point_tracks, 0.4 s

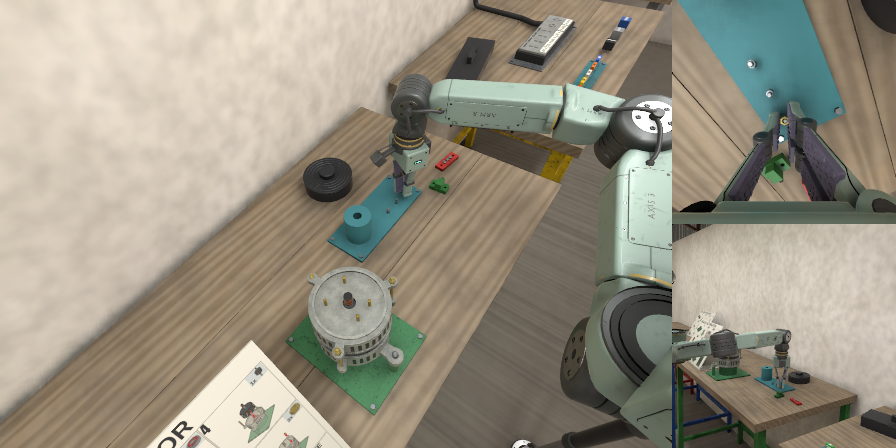R 166 -87 886, 10 59 80, -37 -72 58, 8. Base. Camera 700, -10 -60 -79
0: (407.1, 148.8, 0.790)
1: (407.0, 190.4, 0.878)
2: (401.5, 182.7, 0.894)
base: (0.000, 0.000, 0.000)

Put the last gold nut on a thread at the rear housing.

0: (407.3, 147.3, 0.787)
1: (406.8, 188.8, 0.876)
2: (401.9, 182.0, 0.890)
